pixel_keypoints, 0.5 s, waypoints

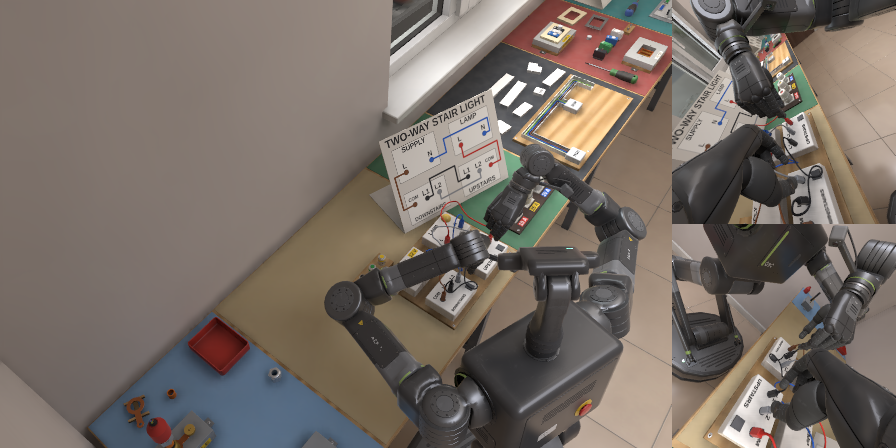R 443 25 1541, -6 58 81, -60 63 -49, 10, tips 15 29 125, 15 64 125, 6 43 74, -10 40 66, -21 39 59. L 354 105 1472, 0 61 79, -43 71 -55, 10, tips 15 -29 125, 15 -64 125, 7 -44 74, -10 -40 66, -21 -39 60. Base. Camera 1379, -3 -63 -78

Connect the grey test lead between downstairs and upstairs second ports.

R714462428683482438677493437t500500500i500500500m500500499r500500500l501500500 L644523406622564419630553418t500500500i500500500m500500500r500500500l500500500 B500500500
